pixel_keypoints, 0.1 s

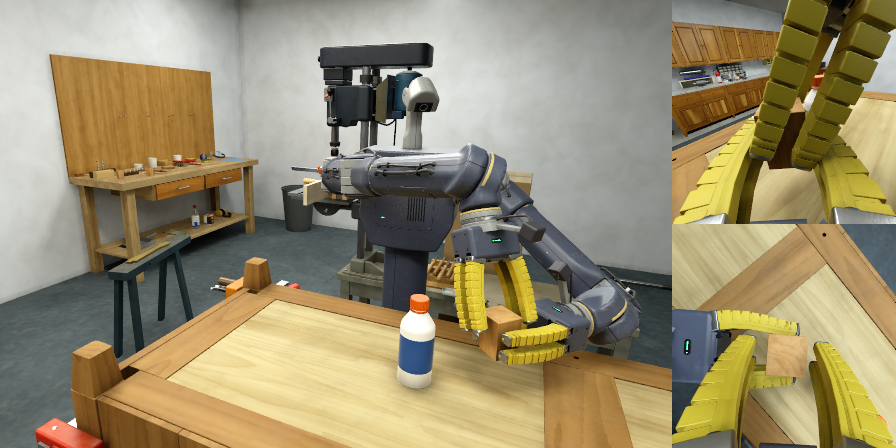R 253 155 660, 12 98 -12, -94 8 -33, 70. L 242 176 660, -94 8 -34, -35 -26 90, 41. Camera 1502, 2 -96 -27

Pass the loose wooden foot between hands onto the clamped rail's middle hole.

R647527501682635500636647503 L712650500643656492665680509
